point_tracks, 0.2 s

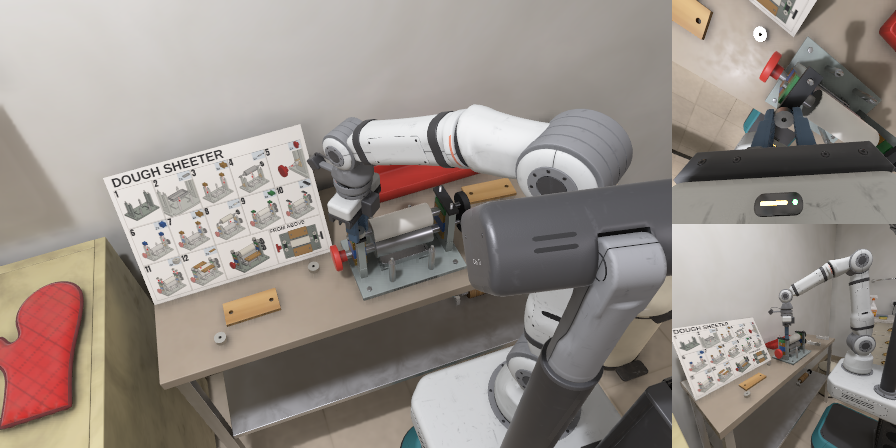R 44 14 1011, 10 65 75, 55 -67 50, 23. Base. Camera 1697, -10 -65 -75
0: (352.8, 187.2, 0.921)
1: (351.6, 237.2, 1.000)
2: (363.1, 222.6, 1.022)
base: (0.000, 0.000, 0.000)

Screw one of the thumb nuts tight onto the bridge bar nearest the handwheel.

0: (351.8, 187.5, 0.920)
1: (352.1, 232.3, 1.007)
2: (360.7, 227.8, 1.013)
